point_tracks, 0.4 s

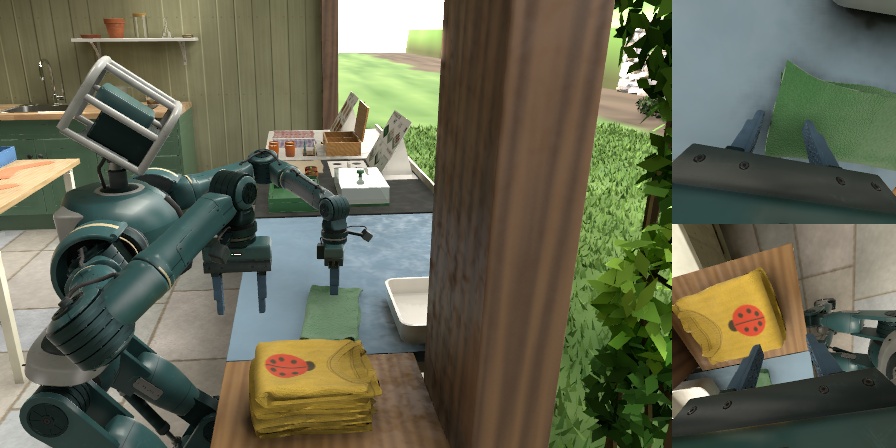R -165 142 966, 1 94 33, -100 3 -7, 60. L -3 161 1446, 0 97 26, -5 26 -96, 54. Base. Camera 1454, -1 -94 -33
0: (236.0, 240.4, 0.926)
1: (263.6, 303.5, 0.969)
2: (217.4, 305.5, 0.963)
10: (333.6, 240.7, 1.415)
11: (333.0, 290.0, 1.411)
12: (334.4, 279.6, 1.482)
base: (0.000, 0.000, 0.000)

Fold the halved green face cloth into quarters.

0: (236.0, 240.2, 0.926)
1: (263.6, 303.3, 0.969)
2: (217.3, 305.4, 0.963)
10: (333.9, 244.7, 1.418)
11: (333.5, 293.6, 1.416)
12: (334.9, 283.7, 1.483)
